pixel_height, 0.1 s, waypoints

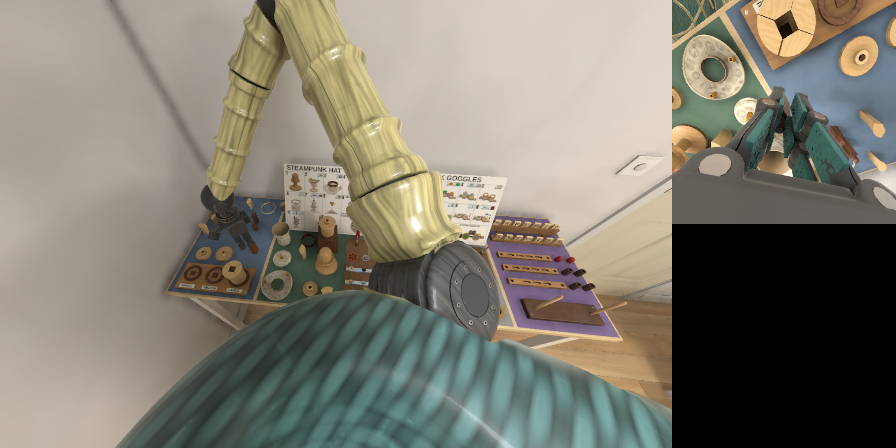R -334 687 446, 0 100 0, -64 0 77, 11. Base. Camera 849, 0 79 61, 100 0 0

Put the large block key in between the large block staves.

R226245204500500500496 B500500500
